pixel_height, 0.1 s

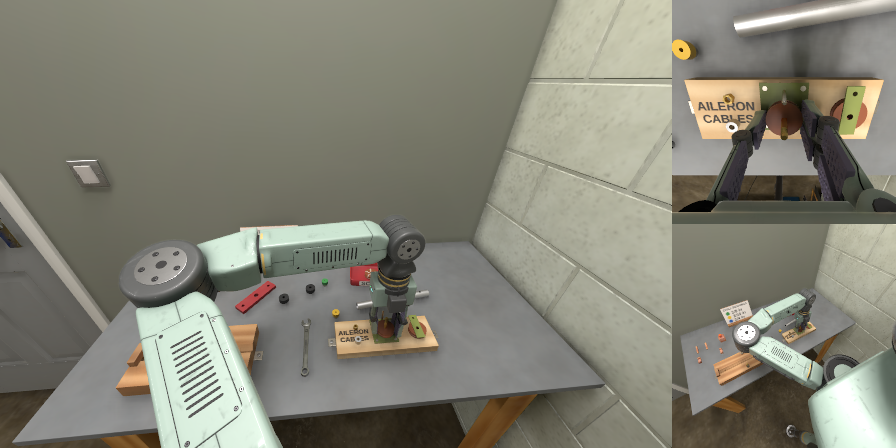R 116 495 366, 0 100 0, 100 0 8, 40. Base. Camera 547, 0 51 86, 100 0 0

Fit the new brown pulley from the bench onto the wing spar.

R385324052500500500517
